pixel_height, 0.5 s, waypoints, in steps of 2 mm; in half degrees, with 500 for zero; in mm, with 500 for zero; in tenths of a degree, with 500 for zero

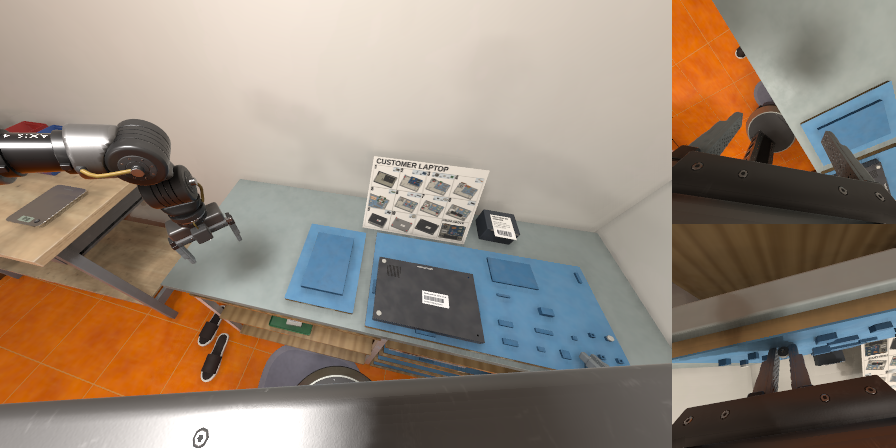R 726 741 104, 18 58 80, -97 0 22, 15. L -317 495 325, 0 100 0, 82 0 58, 110. Base. Camera 1594, 0 78 63, 100 0 0

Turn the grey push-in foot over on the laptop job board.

R589358427500500499515 L215246549500500500500 B500500500
